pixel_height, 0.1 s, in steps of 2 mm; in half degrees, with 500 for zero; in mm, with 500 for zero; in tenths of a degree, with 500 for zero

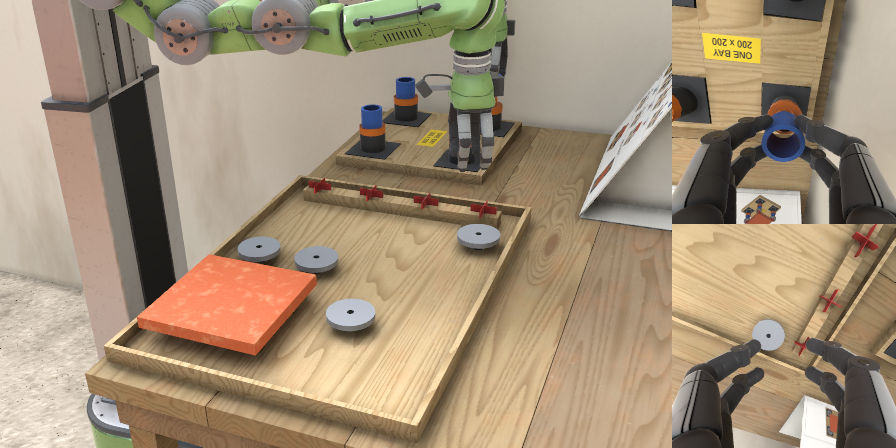R 200 548 1298, 0 100 0, -5 0 100, 49, tips 18 -33 147, 18 33 147, -18 33 147, -18 -32 146. L 320 577 1800, 0 100 0, 37 0 93, 22, tips 19 18 146, 18 -20 146, -18 -22 146, -18 20 146. Base. Camera 1515, -2 46 89, 100 5 0

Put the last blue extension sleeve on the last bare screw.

R469154484500500500501t500500500i500500500m500500500r500500500 L489079468500500500485t499484493i500522491m501524490r500477490
